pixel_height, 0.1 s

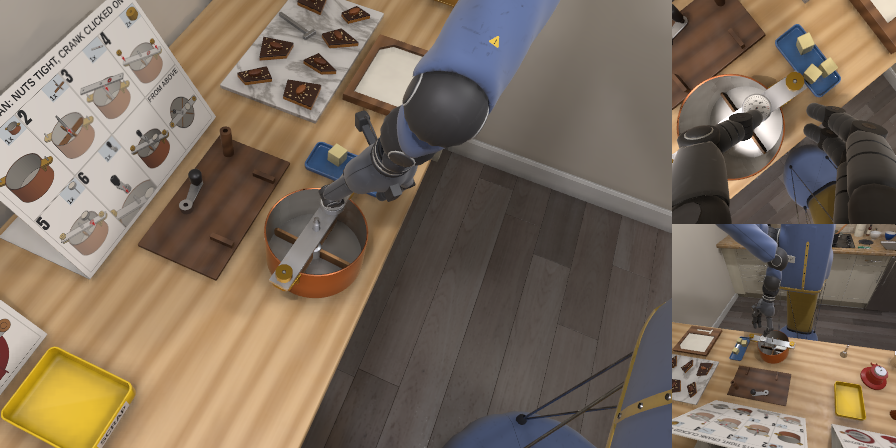R 91 772 561, -14 93 33, 92 -1 40, 57, tips 0 -40 177, 15 39 178, -15 39 178. Camera 901, 6 84 54, 100 -7 0

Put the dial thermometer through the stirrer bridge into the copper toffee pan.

R356189127500500500499t500499500i500500500m500500500
